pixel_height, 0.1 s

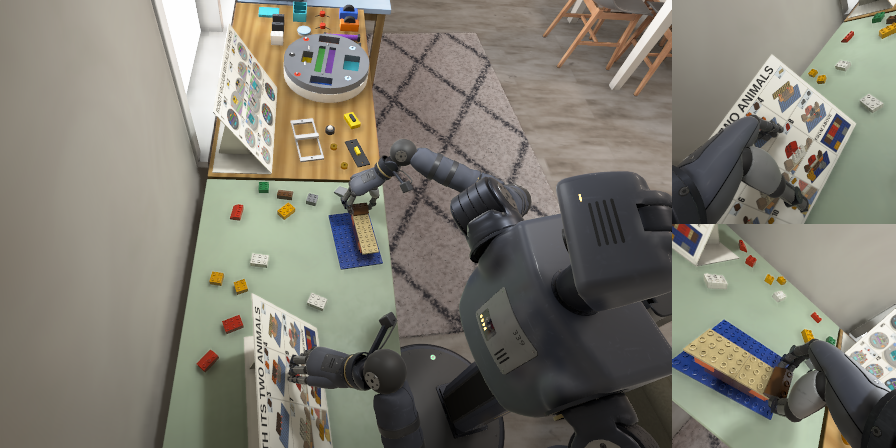R 156 1088 782, 2 100 -7, -98 0 -21, 42, tips 15 18 124, 23 76 125, 6 76 125, -10 43 56, -22 42 51. L 48 957 260, 0 100 0, 94 0 -34, 96, tips 15 12 123, 21 -106 124, 4 -106 125, -13 -107 122, -28 -104 102. Base. Camera 1159, 6 83 55, 100 -8 0

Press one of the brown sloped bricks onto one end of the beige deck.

R359208065500500500485t501528493i499485497m500486496r500499500l501500500 L323370202 B500500500
